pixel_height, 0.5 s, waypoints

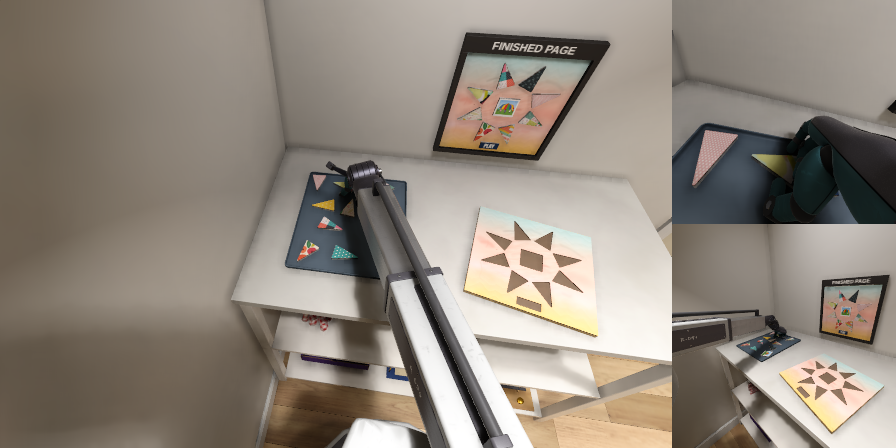R 35 768 760, -34 93 15, 42 0 91, 20, tips 17 21 105, 17 75 105, 6 36 86, -9 31 78, -18 32 70. Base. Camera 770, 0 78 62, 100 0 0

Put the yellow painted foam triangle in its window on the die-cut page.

R345187000500500500490t500506498i501492500m499501501r500500500l501500500 B500500500
